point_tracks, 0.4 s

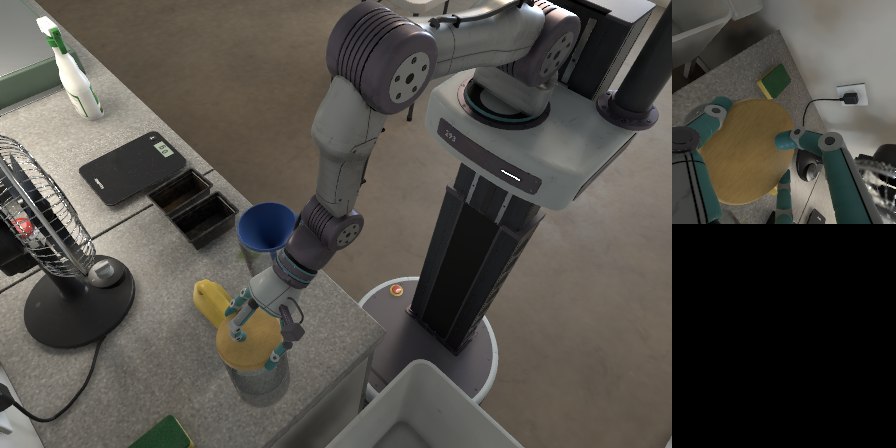R -143 169 678, -61 77 21, -79 -60 -9, 68, tips 0 -58 122, -2 -1 110, -54 31 122. Camera 858, 2 -61 -79
0: (285.0, 278.0, 0.653)
1: (261.5, 356.6, 0.682)
2: (212.2, 321.5, 0.674)
3: (0.000, -0.058, 0.122)
4: (-0.002, -0.001, 0.110)
5: (-0.054, 0.031, 0.122)

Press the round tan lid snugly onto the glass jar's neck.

0: (284.4, 281.9, 0.658)
1: (258.1, 356.2, 0.689)
2: (217.0, 328.1, 0.681)
3: (-0.002, -0.030, 0.122)
4: (-0.002, -0.001, 0.111)
5: (-0.001, 0.016, 0.114)
